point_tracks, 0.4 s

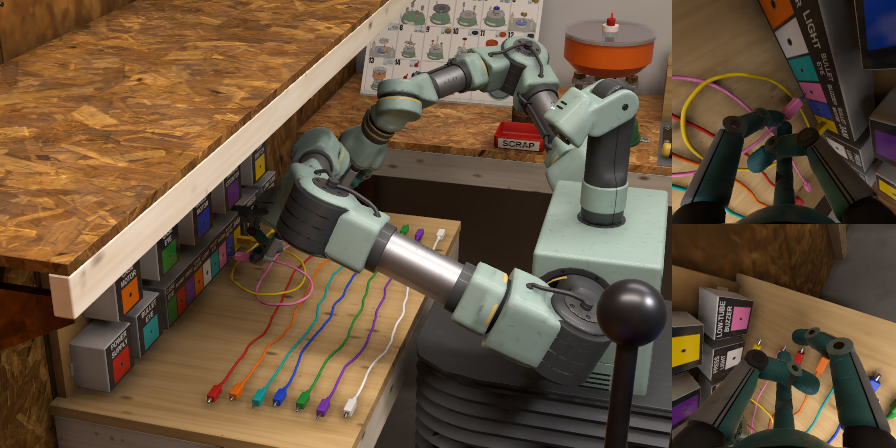R -3 -75 1999, -49 60 63, 69 71 -15, 29, tips 0 28 102, 17 10 147, -17 10 147. L -141 50 1807, -49 67 56, -82 -58 -2, 14, tips 0 -28 101, 8 -5 143, -7 -3 142. Base. Camera 846, -1 -91 -42
0: (365.3, 142.7, 1.923)
1: (325.0, 174.6, 2.003)
2: (342.4, 192.6, 1.996)
3: (0.000, 0.028, 0.102)
4: (0.017, 0.010, 0.147)
5: (-0.017, 0.010, 0.147)
10: (285.6, 205.1, 1.739)
11: (245.6, 246.4, 1.807)
12: (261.6, 257.7, 1.807)
13: (0.000, -0.028, 0.101)
14: (0.008, -0.005, 0.143)
15: (-0.007, -0.003, 0.142)
base: (0.000, 0.000, 0.000)

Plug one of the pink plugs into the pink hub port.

0: (365.3, 142.6, 1.923)
1: (325.0, 174.6, 2.003)
2: (342.4, 192.5, 1.996)
4: (0.018, 0.010, 0.147)
5: (-0.018, 0.010, 0.147)
10: (283.5, 204.4, 1.743)
11: (246.9, 247.9, 1.811)
12: (256.4, 254.6, 1.811)
14: (0.000, -0.004, 0.140)
15: (0.001, -0.002, 0.138)
